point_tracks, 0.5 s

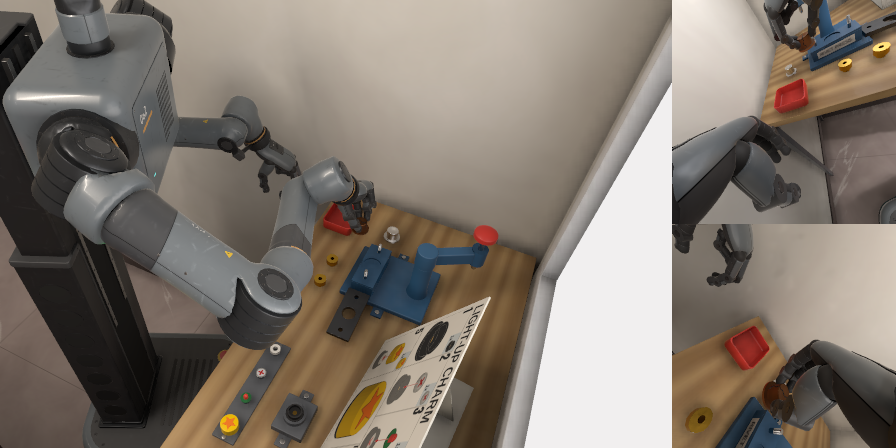R 53 -8 1178, 26 75 61, 30 -67 68, 20, tips 17 28 123, 25 65 124, 6 64 124, -14 43 57. L -146 -89 1325, -17 70 69, -98 -7 -17, 40, tips 17 -18 123, 26 -75 124, 6 -75 125, -13 -40 67. Base. Camera 932, 6 -70 -71
0: (345.3, 176.5, 1.104)
1: (356.3, 225.3, 1.164)
2: (361.1, 213.6, 1.191)
3: (0.017, 0.028, 0.123)
4: (0.025, 0.065, 0.124)
5: (0.006, 0.064, 0.124)
6: (-0.014, 0.043, 0.057)
10: (281.7, 149.7, 1.242)
11: (265.0, 186.7, 1.320)
12: (289.0, 188.6, 1.330)
13: (0.017, -0.018, 0.123)
14: (0.026, -0.075, 0.124)
15: (0.006, -0.075, 0.125)
16: (-0.013, -0.040, 0.067)
base: (0.000, 0.000, 0.000)

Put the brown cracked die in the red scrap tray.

0: (329.4, 153.8, 1.182)
1: (341.5, 198.9, 1.246)
2: (344.8, 192.4, 1.262)
3: (0.019, 0.050, 0.116)
4: (0.024, 0.054, 0.121)
5: (0.006, 0.053, 0.120)
6: (-0.013, 0.042, 0.056)
10: (281.5, 149.7, 1.242)
11: (264.8, 186.7, 1.320)
12: (288.9, 188.6, 1.330)
16: (-0.013, -0.040, 0.066)
